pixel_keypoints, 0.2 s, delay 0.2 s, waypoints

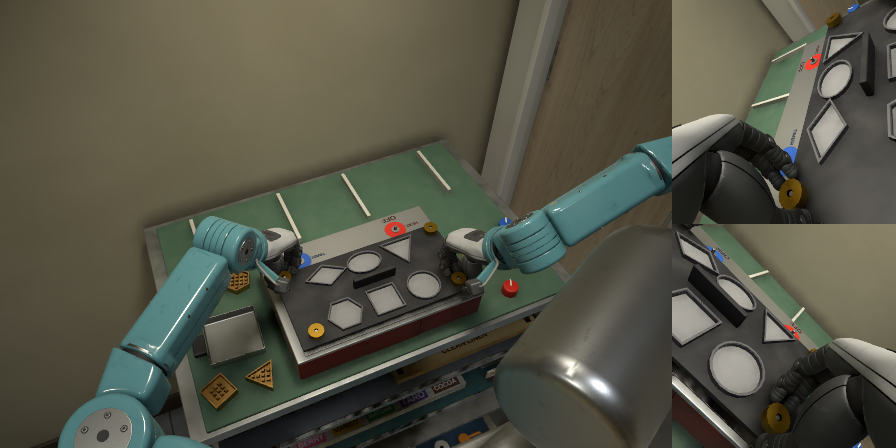R 213 94 928, 3 68 73, -42 -65 63, 28, tips 15 25 124, 24 68 125, 6 69 125. L -93 93 942, 3 68 73, -39 68 -62, 29, tips 15 -25 124, 24 -69 126, 6 -69 125. Base. Camera 1683, -3 -68 -73

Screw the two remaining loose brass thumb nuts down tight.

R632510500627591505615570495t500507500i499492500m500495500 L439509500442589504452566496t500495500i500506500m500507500 B500500500
